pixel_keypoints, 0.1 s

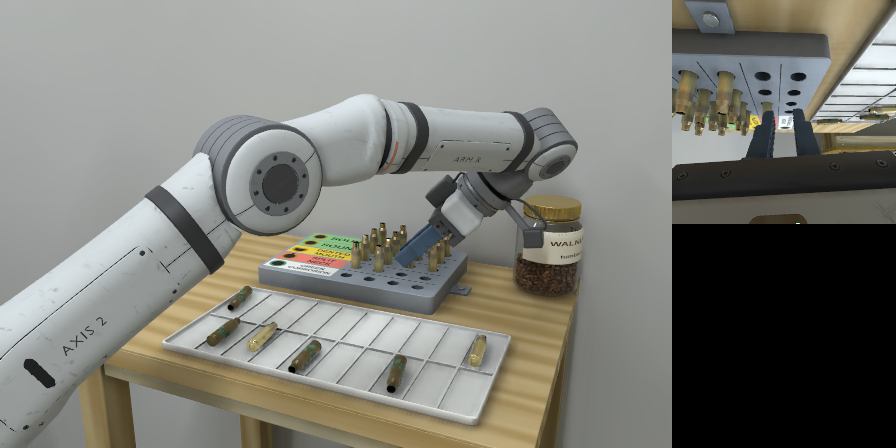R 99 39 859, -65 60 46, -32 33 -89, 19. Camera 355, 0 -96 -29

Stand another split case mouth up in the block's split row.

R641446487581535477579552474
